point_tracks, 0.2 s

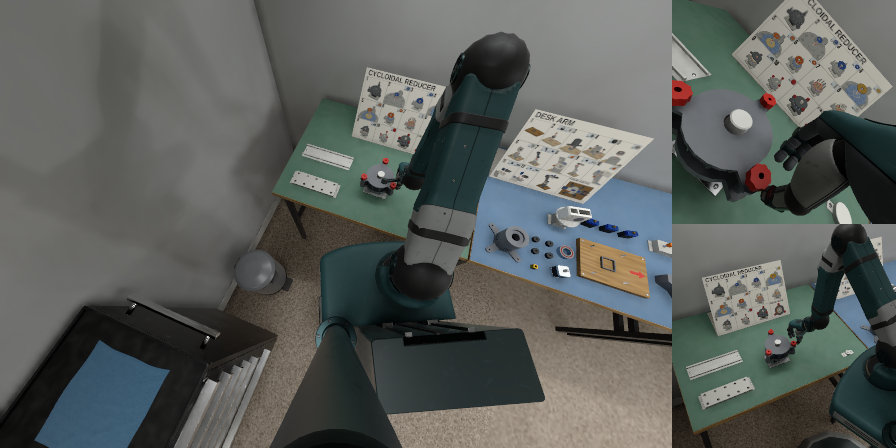R 257 -172 923, 0 36 93, 25 -90 35, 31, tips 14 23 124, 21 69 125, 4 69 125. Base. Camera 926, 0 -36 -93
0: (405.9, 163.4, 0.811)
1: (396.4, 186.4, 0.914)
2: (398.2, 176.1, 0.932)
3: (0.014, 0.023, 0.124)
4: (0.021, 0.069, 0.125)
5: (0.004, 0.069, 0.125)
base: (0.000, 0.000, 0.000)

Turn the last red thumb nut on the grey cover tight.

0: (402.8, 163.6, 0.811)
1: (393.9, 186.6, 0.914)
2: (395.5, 176.3, 0.932)
3: (0.016, 0.025, 0.124)
